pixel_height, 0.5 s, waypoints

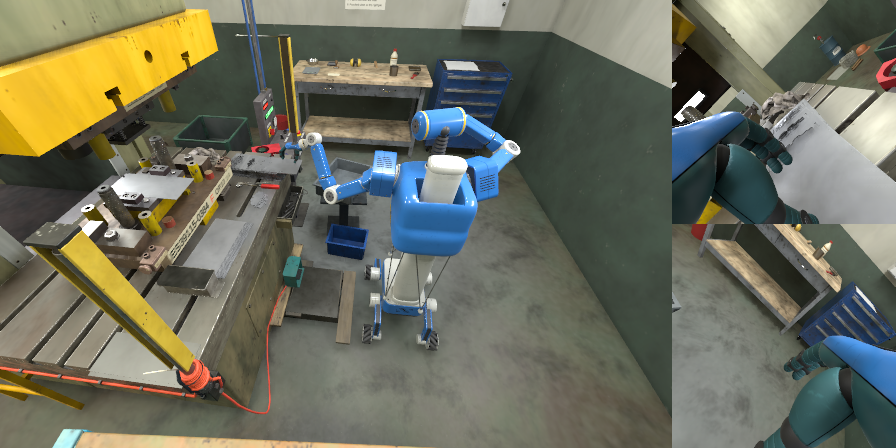R 640 821 1573, 0 100 0, 11 0 99, 96, tips 15 -12 123, 21 106 124, 4 106 125. L -280 880 1465, -35 93 5, 92 36 -16, 56, tips 15 -5 125, 21 -76 125, 4 -77 125. Base. Camera 1336, 0 70 72, 100 0 0

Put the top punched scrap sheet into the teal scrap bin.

R440140515500500500500 L301162431506496538486t500486500i500503500m500503500 B500500500
